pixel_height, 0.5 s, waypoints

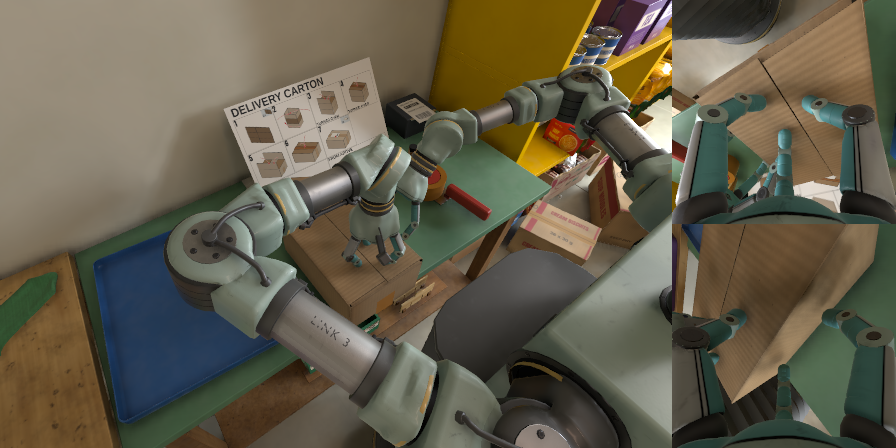R 87 642 516, -54 74 -40, 60 67 44, 94, tips 0 -55 147, 48 28 147, -48 28 147. L 59 605 410, 0 100 0, -81 0 -59, 48, tips 0 32 146, 28 -15 146, -28 -15 146. Base. Camera 733, -1 78 63, 100 2 0

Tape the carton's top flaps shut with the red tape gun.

R422189137514498482502t500499499i501500500m499500500 L370254123500501500505t500499500i503496502m499494502 B500500500
